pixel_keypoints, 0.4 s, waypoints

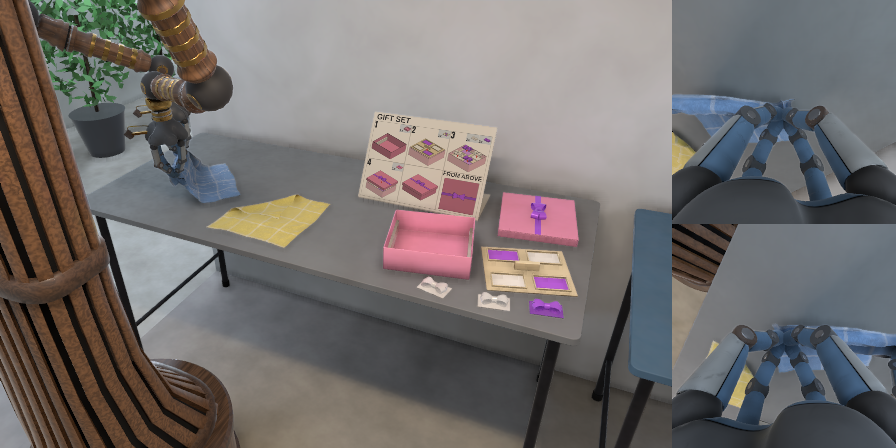R -520 -169 1744, 5 85 52, 51 -47 72, 2, tips 0 -12 177, 10 -1 175, 2 9 178, -7 -1 178. L -555 -269 1915, 6 85 52, -85 -23 47, 0, tips 0 8 178, 11 -2 179, 0 -11 177, -9 -1 178. Base. Camera 858, -3 -86 -52

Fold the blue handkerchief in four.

R313398510320449512322447508t500521485i473501479m498465473r534501472 L318364508322411508326412508t500475482i464503471m500534474r536500472 B500500500
